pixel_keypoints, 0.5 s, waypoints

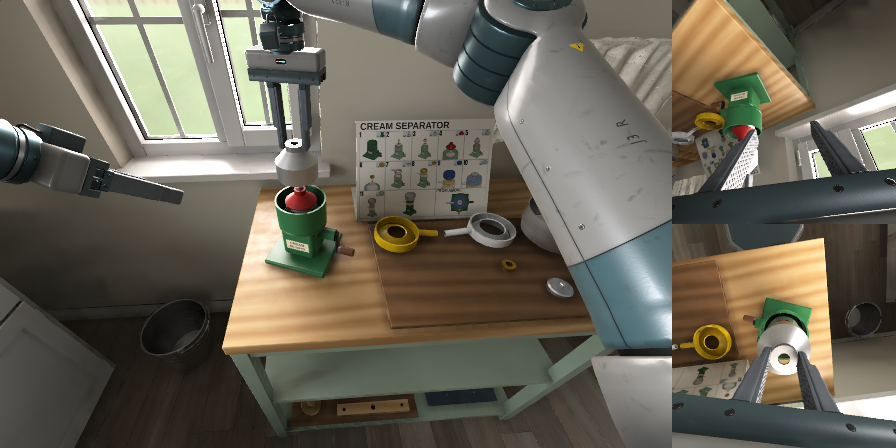R -86 -169 570, 0 75 66, -97 -15 17, 39. L -313 -59 476, 29 10 95, -91 -28 31, 80. Base. Camera 579, 0 -75 -67

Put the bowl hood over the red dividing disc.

R454327568471412562450409557 L238417500 B500500500
